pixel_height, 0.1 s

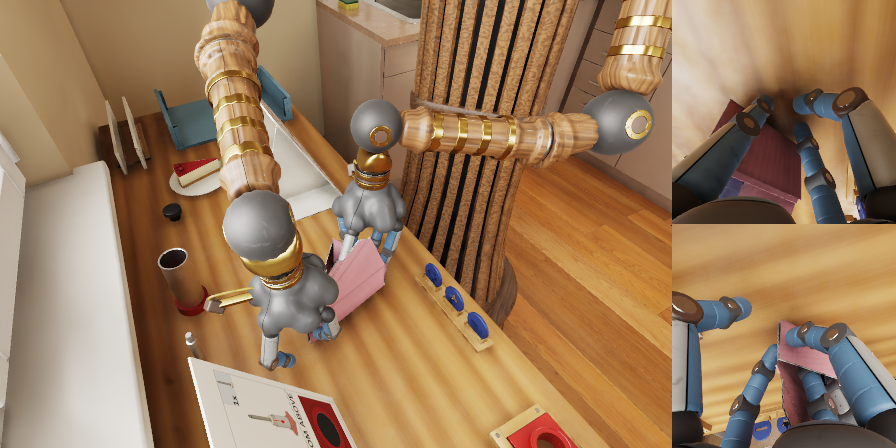R -67 596 374, 11 98 14, 54 -18 82, 73, tips 0 -60 179, 14 2 177, -1 33 190, -15 2 179. L 34 613 539, -6 99 -11, 51 13 85, 84, tips 0 27 179, 25 -5 189, -8 -77 176, -31 -1 190. Base. Camera 646, -3 69 72, 100 4 0

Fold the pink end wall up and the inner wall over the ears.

R309326051500500500499t500500500i497499498m500500500r503499498 L368248043492500504493t500498499i500500500m510506503r500500500 B500500500
